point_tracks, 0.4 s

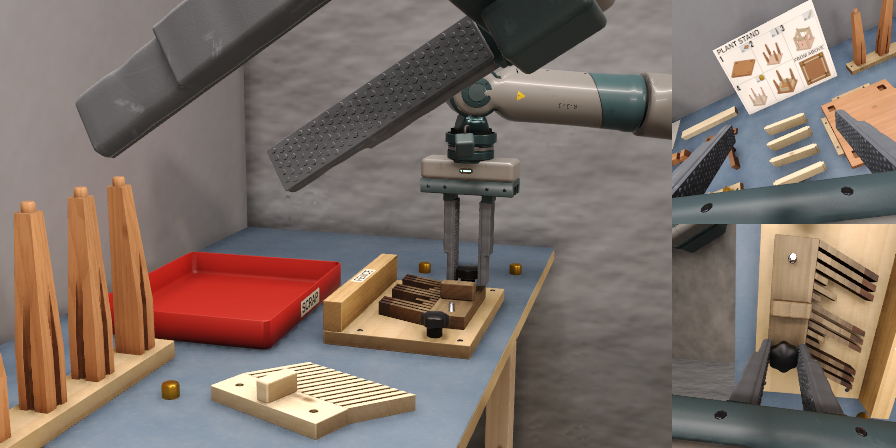R 186 72 1323, 1 98 20, -93 -7 37, 32. L -49 -36 402, -79 49 36, 44 6 90, 128. Base. Camera 397, 0 -98 -20
0: (468.8, 190.1, 1.299)
1: (485.0, 275.7, 1.313)
2: (448.8, 272.3, 1.332)
10: (455.8, -24.8, 0.360)
11: (302.3, 159.8, 0.469)
12: (107.5, 109.7, 0.336)
base: (0.000, 0.000, 0.000)

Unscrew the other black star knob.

0: (470.0, 189.5, 1.300)
1: (472.9, 272.0, 1.331)
2: (463.5, 274.5, 1.318)
10: (456.8, -24.8, 0.360)
11: (302.8, 159.7, 0.469)
12: (108.5, 108.9, 0.336)
